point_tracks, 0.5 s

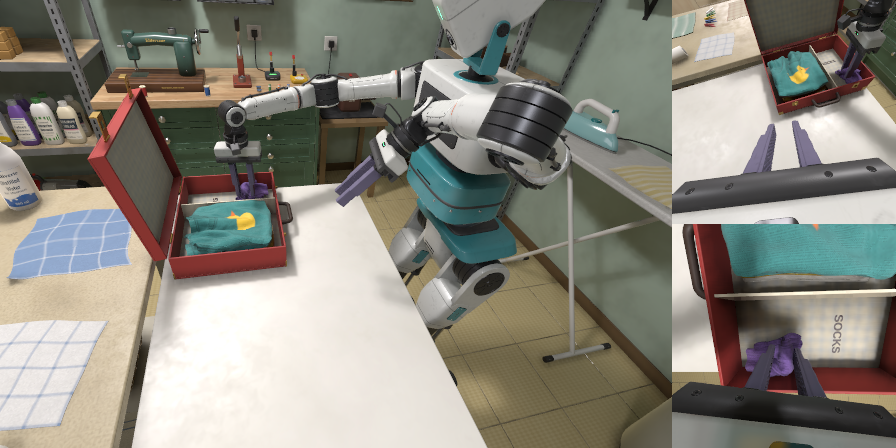R -291 -105 1132, -2 77 64, -100 3 -6, 34. L 15 -68 826, -69 59 42, -7 -63 77, 31. Base. Camera 681, 7 -77 -63
0: (238.8, 157.4, 1.056)
1: (253.0, 190.3, 1.134)
2: (236.2, 190.6, 1.131)
10: (379.3, 160.2, 0.776)
11: (340.5, 188.2, 0.846)
12: (342.2, 200.4, 0.806)
base: (0.000, 0.000, 0.000)

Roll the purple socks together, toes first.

0: (238.7, 157.6, 1.056)
1: (252.5, 190.5, 1.134)
2: (236.6, 190.8, 1.132)
10: (379.0, 160.2, 0.776)
11: (340.4, 188.2, 0.846)
12: (342.1, 200.4, 0.807)
